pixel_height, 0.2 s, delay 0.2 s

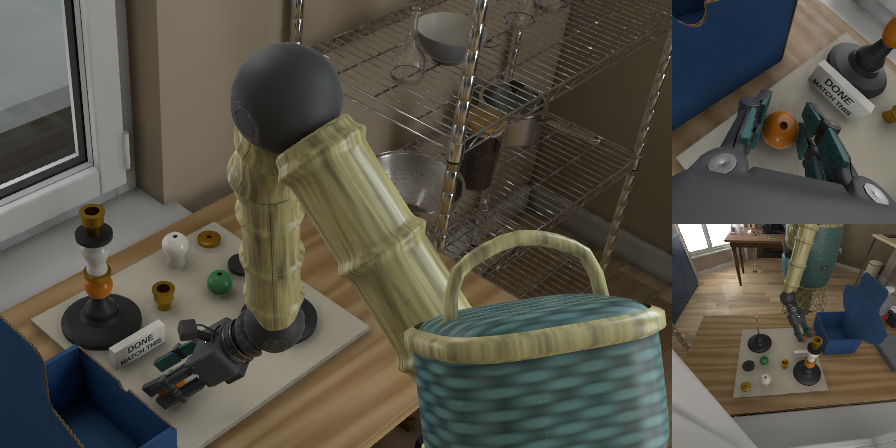R -178 1145 1094, -70 70 13, 18 -1 98, 42. Camera 1191, 4 60 80, 100 -7 0

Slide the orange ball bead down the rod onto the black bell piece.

R182349104500499500490
